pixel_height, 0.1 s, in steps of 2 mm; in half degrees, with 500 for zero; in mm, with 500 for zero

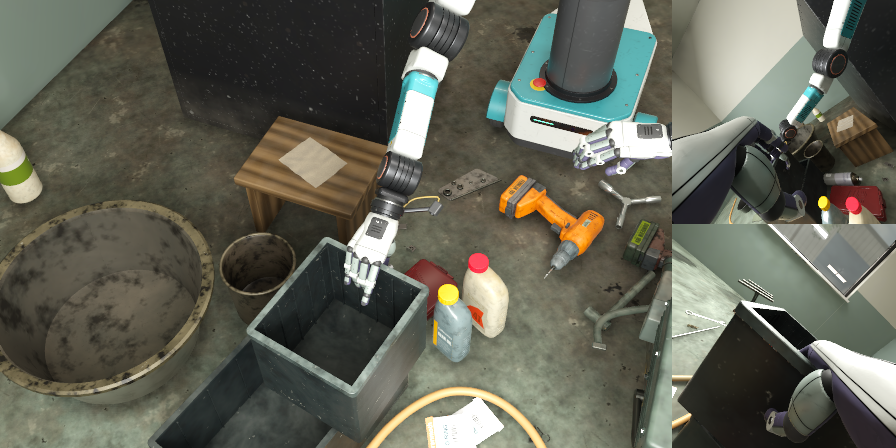R -18 1235 858, -14 94 -30, -42 -33 -84, 47, tips 15 19 122, 21 104 119, 4 57 123, -12 59 120, -28 79 107. L 394 1045 975, -49 87 9, 85 50 -15, 58, tips 15 -11 122, 21 -84 123, 4 -84 123, -12 -85 120, -28 -86 105. Camera 1583, -6 77 63, 100 7 0

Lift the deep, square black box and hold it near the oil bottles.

R373283174500500500494t500505500i500500500m500495500r500494500l500496501 L595160270500500500501t500501500i500499500m500500500r500500500l500500501
